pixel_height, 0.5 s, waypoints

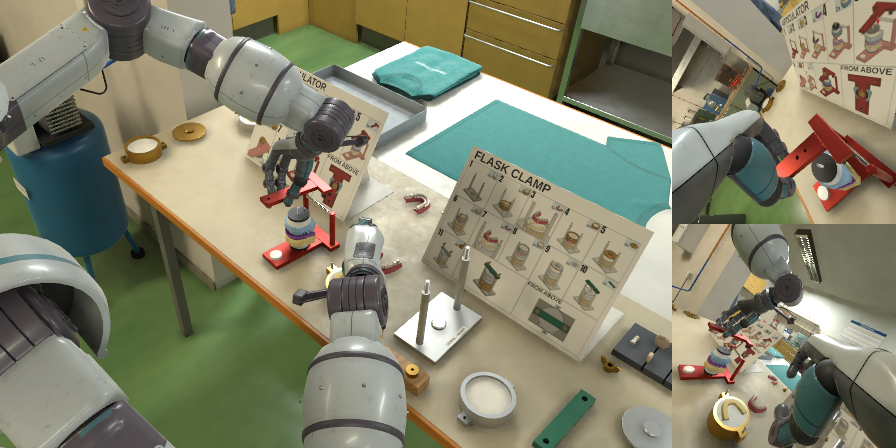R 54 843 885, 10 84 53, 16 -54 82, 29, tips 24 24 134, 24 93 136, 8 54 93. L -119 866 1139, -26 95 -18, 56 0 -83, 26, tips 22 -34 153, 30 -80 155, 6 -81 154. Base. Camera 1051, 0 64 77, 100 0 0

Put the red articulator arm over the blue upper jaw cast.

R362262209500500500501t500500500i500500500m500500500 L285202158500490500485t502471491i499520493m500510496 B500500500
